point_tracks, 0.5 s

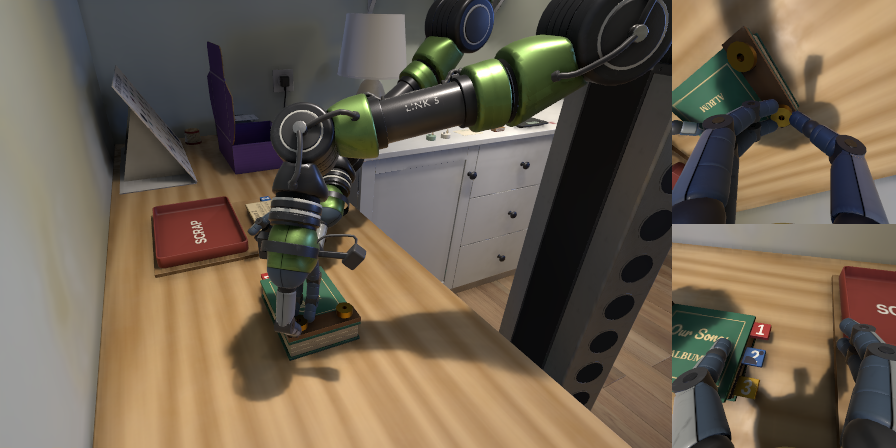R -104 47 693, -70 70 -14, -60 -47 65, 120, tips 0 -69 145, 12 68 147, -12 68 147. L -51 129 530, -1 84 54, -21 52 -83, 11, tips 0 14 143, 12 -14 145, -12 -13 145. Base. Camera 423, 2 -88 -47
0: (324.2, 202.3, 0.710)
1: (297.3, 271.2, 0.648)
2: (257.4, 230.5, 0.739)
3: (0.000, -0.069, 0.145)
4: (0.012, 0.068, 0.147)
5: (-0.012, 0.068, 0.147)
10: (292.4, 246.3, 0.466)
11: (293.4, 327.5, 0.517)
12: (300.2, 310.6, 0.543)
13: (0.000, 0.014, 0.143)
14: (0.012, -0.014, 0.145)
15: (-0.012, -0.013, 0.145)
base: (0.000, 0.000, 0.000)

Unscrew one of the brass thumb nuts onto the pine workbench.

0: (325.8, 206.7, 0.712)
1: (298.1, 276.5, 0.655)
2: (258.9, 232.9, 0.742)
3: (0.000, -0.069, 0.146)
4: (0.012, 0.068, 0.146)
5: (-0.012, 0.068, 0.146)
10: (301.7, 243.8, 0.470)
11: (304.8, 321.4, 0.527)
12: (293.3, 314.6, 0.536)
13: (0.000, -0.009, 0.131)
14: (0.012, 0.004, 0.137)
15: (-0.012, 0.004, 0.137)
